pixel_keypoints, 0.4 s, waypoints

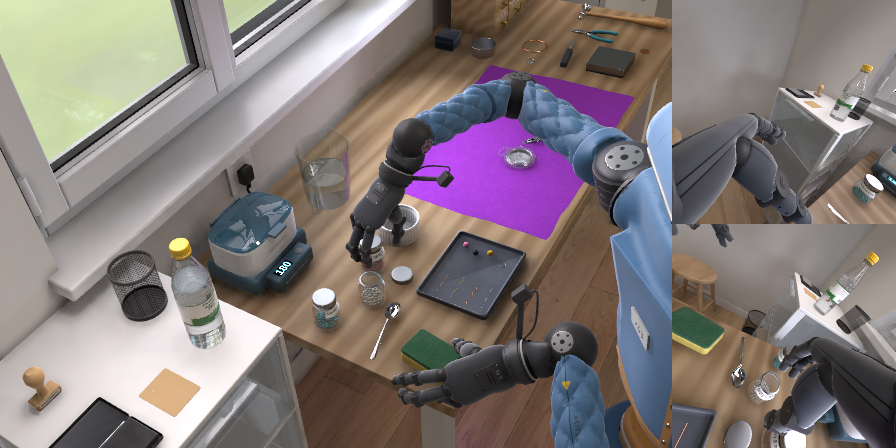R 84 46 1411, 10 74 67, -78 47 -40, 60, tips 17 8 124, 27 85 125, 6 85 124, -13 40 66. L 146 218 1147, -46 6 89, 76 -48 43, 96, tips 17 13 122, 29 -106 123, 6 -107 125, -13 -40 67. Camera 1847, -10 -74 -66

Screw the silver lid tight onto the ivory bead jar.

R555452519563502527554547508t500500500i500499500m500500500r500500500 L642724500t500500500i500500500m500500500r500500500
